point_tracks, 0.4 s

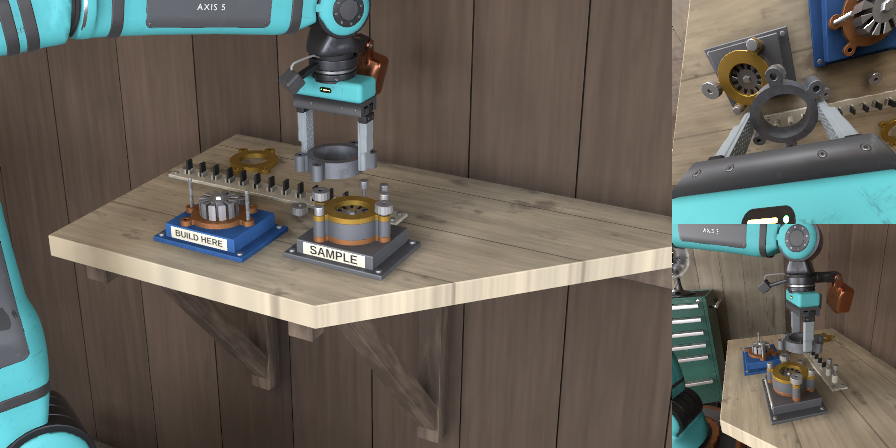R 0 -99 1623, 2 91 41, -87 -19 46, 83. Camera 712, -2 -91 -42
0: (333.0, 75.1, 1.574)
1: (366.1, 160.8, 1.600)
2: (304.3, 149.3, 1.647)

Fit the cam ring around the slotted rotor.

0: (240.9, 77.4, 1.572)
1: (260.6, 166.6, 1.587)
2: (230.9, 148.2, 1.657)
